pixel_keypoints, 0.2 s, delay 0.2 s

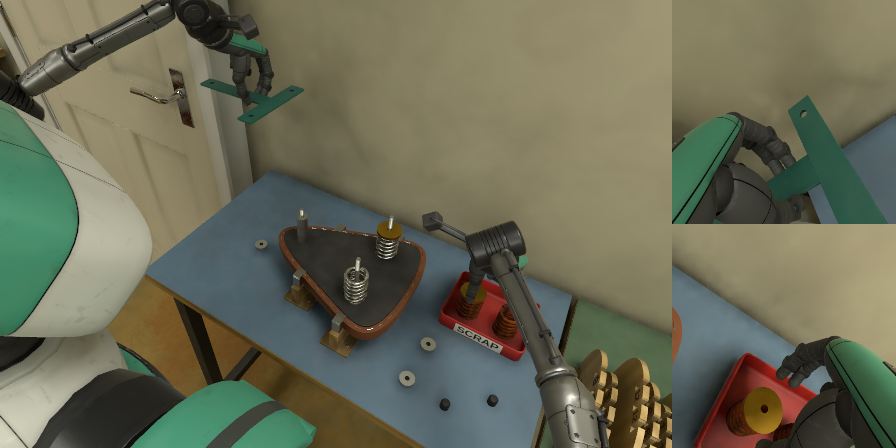R 264 110 789, -2 73 68, 60 -53 60, 59, tips 15 9 125, 24 84 125, 6 84 125, -10 40 66, -21 39 60. L -161 -253 839, -3 72 69, -53 57 -62, 24, tips 15 -28 124, 23 -67 125, 7 -67 125, -10 -43 56, -22 -42 51. Base. Camera 1514, 2 -73 -69

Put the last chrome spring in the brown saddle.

R656523510630612510647572509t500500500i500501500m500500500r500501500l500500500 L410211498412310504422301493t502475491i498513496m499513495r500500500l501501501 B500500500
